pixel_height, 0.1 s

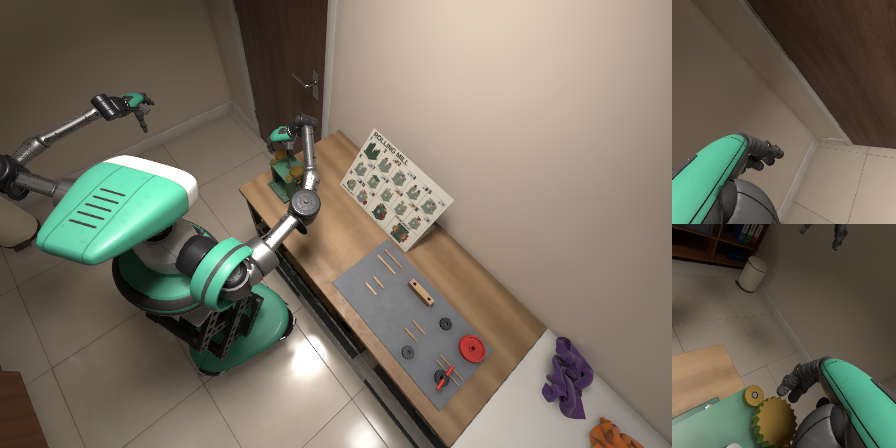R -147 1015 845, 0 100 0, -94 0 35, 59, tips 14 10 124, 24 83 126, 6 84 125, -10 40 66, -22 39 60. L -649 929 921, -1 98 21, -1 21 -98, 96, tips 15 12 123, 21 -106 124, 4 -106 125, -13 -107 122, -28 -104 102. Base. Camera 1187, 7 88 46, 100 -7 0

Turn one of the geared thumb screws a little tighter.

R280153166500500500501t500500500i500500500m500500500r500500499l500500500 L147115258 B500500500
